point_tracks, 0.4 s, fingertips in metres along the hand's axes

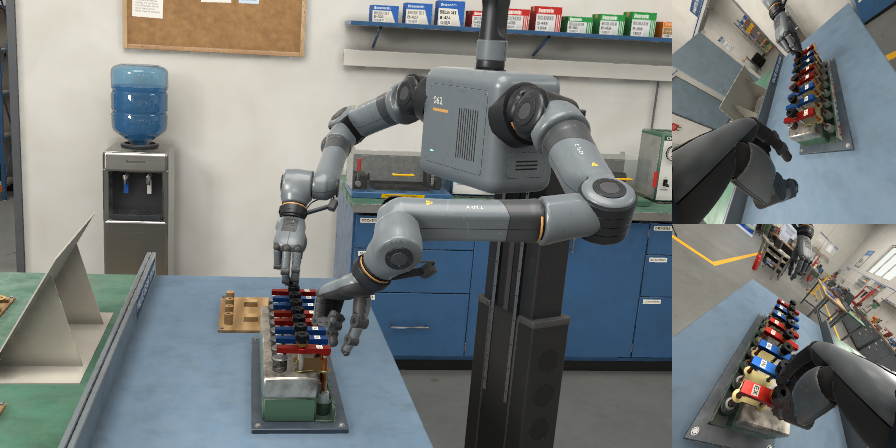R -97 121 1817, -5 97 24, -13 24 -96, 17, tips 17 32 123, 25 66 124, 6 65 124, -13 40 63. L 4 199 1346, -18 98 11, 66 21 -73, 13, tips 16 -26 123, 25 -67 125, 6 -43 74, -13 -40 67. Base. Camera 719, 5 -97 -23
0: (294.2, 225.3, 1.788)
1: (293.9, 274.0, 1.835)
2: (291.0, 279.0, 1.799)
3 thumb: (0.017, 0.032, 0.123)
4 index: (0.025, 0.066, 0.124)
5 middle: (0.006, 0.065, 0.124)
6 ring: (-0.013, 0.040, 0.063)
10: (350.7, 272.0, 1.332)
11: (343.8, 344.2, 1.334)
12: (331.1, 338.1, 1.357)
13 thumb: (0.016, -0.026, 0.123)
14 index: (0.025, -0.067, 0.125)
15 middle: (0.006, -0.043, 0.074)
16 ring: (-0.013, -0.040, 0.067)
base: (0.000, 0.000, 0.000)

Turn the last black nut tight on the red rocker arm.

0: (294.4, 226.1, 1.786)
1: (296.4, 276.6, 1.821)
2: (288.4, 278.1, 1.808)
3 thumb: (0.018, 0.039, 0.121)
4 index: (0.025, 0.062, 0.123)
5 middle: (0.006, 0.061, 0.123)
6 ring: (-0.013, 0.040, 0.059)
10: (350.5, 272.3, 1.331)
11: (343.7, 344.6, 1.333)
12: (330.8, 338.4, 1.357)
16 ring: (-0.013, -0.040, 0.066)
